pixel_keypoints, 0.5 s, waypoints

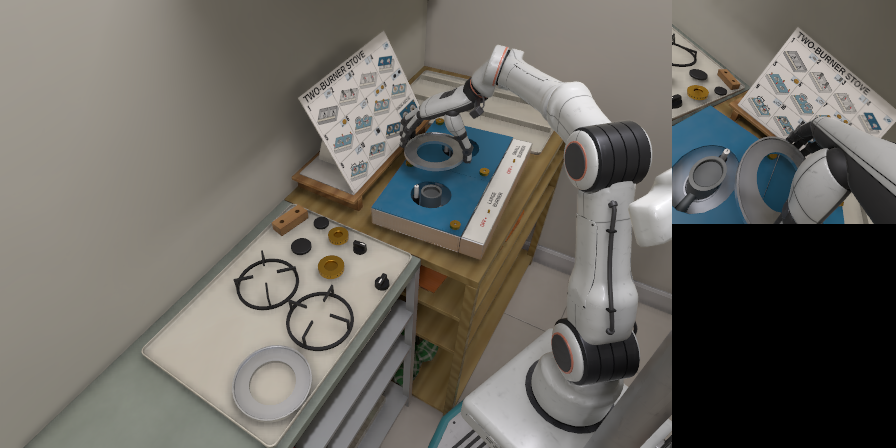R 268 -201 1312, 7 70 71, -86 -32 40, 136, tips 21 -23 170, 30 156 173, 6 156 174, -18 151 172, -39 148 145. Base. Camera 942, -8 -70 -71

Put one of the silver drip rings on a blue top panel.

R625307538646378532596350539t499506501i499492503m500496501r500501499l500500500 B500499500
